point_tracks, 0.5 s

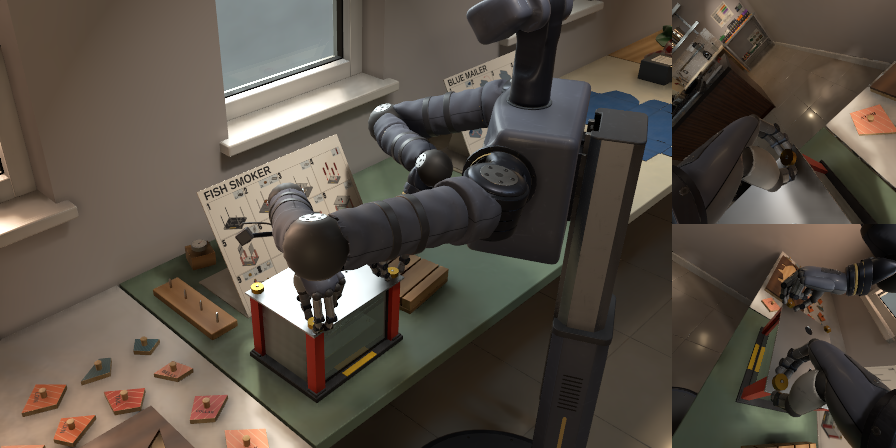R 114 93 1516, 1 85 53, -84 29 -45, 24, tips 15 26 125, 24 65 126, 7 65 125, -10 43 56, -22 41 51. L -39 176 1383, 1 85 52, -55 -43 71, 23, tips 15 -28 125, 24 -66 125, 6 -65 126, -10 -43 56, -22 -41 51. Base. Camera 1062, -1 -85 -53
0: (393.4, 218.5, 1.452)
1: (400.3, 265.7, 1.526)
2: (382.6, 272.7, 1.506)
3: (0.015, 0.026, 0.125)
4: (0.024, 0.065, 0.126)
5: (0.007, 0.065, 0.125)
6: (-0.010, 0.043, 0.056)
7: (-0.022, 0.041, 0.051)
10: (311.6, 265.3, 1.320)
11: (307.4, 313.0, 1.398)
12: (319.8, 325.2, 1.368)
13: (0.015, -0.028, 0.125)
14: (0.024, -0.066, 0.125)
15: (0.006, -0.065, 0.126)
16: (-0.010, -0.043, 0.056)
17: (-0.022, -0.041, 0.051)
base: (0.000, 0.000, 0.000)

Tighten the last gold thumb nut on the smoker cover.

0: (392.7, 218.0, 1.453)
1: (391.6, 261.2, 1.539)
2: (391.0, 276.5, 1.494)
3: (0.015, 0.023, 0.125)
4: (0.024, 0.071, 0.126)
5: (0.007, 0.071, 0.125)
6: (-0.010, 0.041, 0.063)
7: (-0.021, 0.040, 0.055)
10: (311.1, 266.3, 1.319)
11: (299.0, 319.3, 1.384)
12: (327.7, 320.4, 1.380)
13: (0.015, -0.023, 0.125)
14: (0.024, -0.070, 0.125)
15: (0.006, -0.071, 0.126)
16: (-0.010, -0.041, 0.063)
17: (-0.021, -0.039, 0.056)
